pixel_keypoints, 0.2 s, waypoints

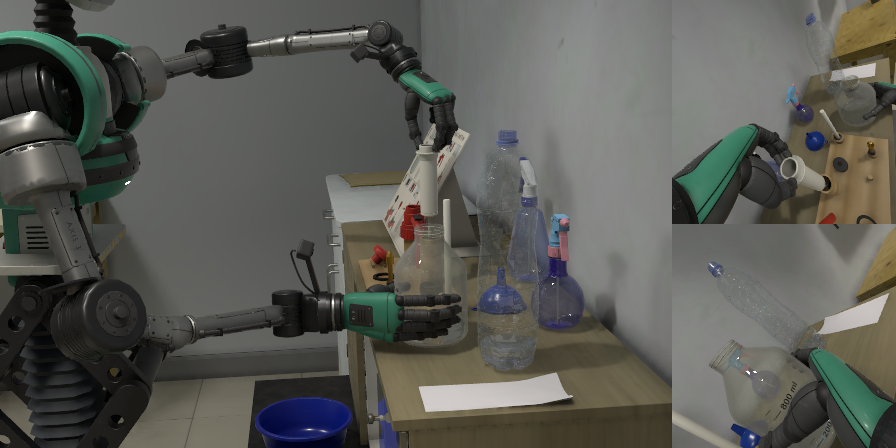R 145 110 1360, 84 -15 53, 54 14 -83, 96, tips 14 -13 122, 21 111 121, 4 110 123, -12 110 121, -27 107 101. L 170 -147 1583, 5 98 20, -74 -10 66, 25, tips 15 -26 124, 24 -68 125, 6 -65 124, -10 -42 60, -21 -40 55. Base. Camera 1331, -5 -98 -21

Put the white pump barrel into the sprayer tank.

R528626500569592499613614501t498512502i500491503m500498501r500496501l500499501 L589253491584353488597353494t501488497i499509498m500505499r500499499l500499498 B500500500
